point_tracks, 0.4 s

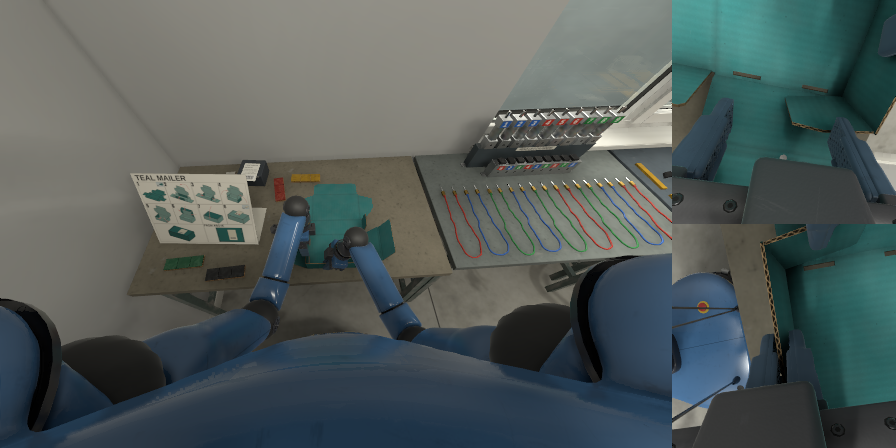R -33 155 848, -42 49 76, -4 -85 53, 11. L -118 71 863, 1 54 84, 4 84 -54, 84. Base. Camera 858, 0 -53 -85
0: (340.0, 251.4, 0.757)
1: (326.3, 267.8, 0.840)
2: (326.1, 260.1, 0.856)
10: (300.2, 225.0, 0.762)
11: (304.1, 253.7, 0.836)
12: (304.9, 229.9, 0.891)
base: (0.000, 0.000, 0.000)

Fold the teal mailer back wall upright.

0: (340.1, 251.2, 0.757)
1: (326.3, 266.2, 0.844)
2: (326.2, 261.2, 0.854)
10: (300.3, 226.4, 0.765)
11: (304.1, 254.9, 0.839)
12: (304.9, 230.8, 0.894)
